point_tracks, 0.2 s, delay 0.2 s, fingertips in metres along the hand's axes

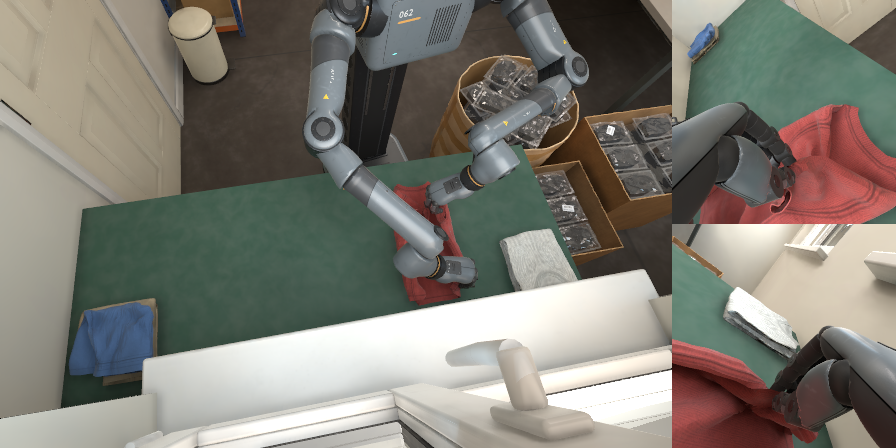R 340 140 942, 32 41 85, 94 -6 -32, 0, tips 16 42 122, 24 53 125, 6 53 125, -13 48 121. L 287 -65 970, 13 34 93, 97 -25 -4, 0, tips 16 -43 121, 24 -57 125, 6 -53 124, -13 -48 121. Base. Camera 974, 1 -38 -93
0: (458.5, 260.2, 0.839)
1: (455.2, 274.1, 0.945)
2: (462.9, 274.0, 0.939)
3 thumb: (0.016, 0.042, 0.122)
4 index: (0.024, 0.053, 0.125)
5 middle: (0.006, 0.053, 0.125)
6 ring: (-0.013, 0.048, 0.121)
10: (443.8, 180.5, 0.858)
11: (440.1, 199.1, 0.970)
12: (433.1, 200.8, 0.971)
13 thumb: (0.016, -0.043, 0.121)
14 index: (0.024, -0.057, 0.125)
15 middle: (0.006, -0.053, 0.124)
16 ring: (-0.013, -0.048, 0.121)
base: (0.000, 0.000, 0.000)

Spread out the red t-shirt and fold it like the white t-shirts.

0: (451.5, 260.9, 0.848)
1: (451.3, 274.6, 0.952)
2: (458.9, 274.5, 0.945)
3 thumb: (0.021, 0.072, 0.106)
4 index: (0.022, 0.031, 0.114)
5 middle: (0.006, 0.041, 0.118)
10: (429.3, 185.9, 0.877)
11: (429.8, 203.1, 0.987)
12: (423.0, 204.9, 0.989)
13 thumb: (0.022, -0.073, 0.105)
14 index: (0.022, -0.034, 0.114)
15 middle: (0.006, -0.043, 0.119)
